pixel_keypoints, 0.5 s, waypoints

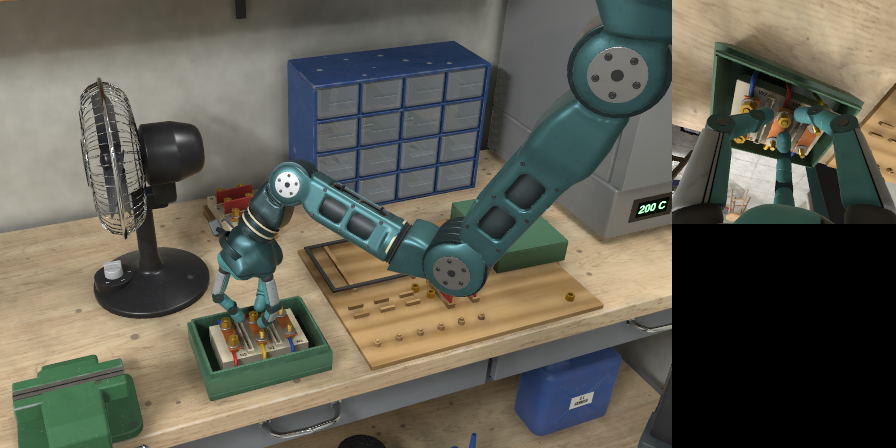R -133 143 1203, -1 85 53, 97 -11 20, 29, tips 0 -23 152, 20 12 153, -20 11 152. Base. Camera 833, 2 -85 -53

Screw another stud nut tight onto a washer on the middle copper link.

R414538501411642490422618512t500501500i499500500m501500500 B500500500
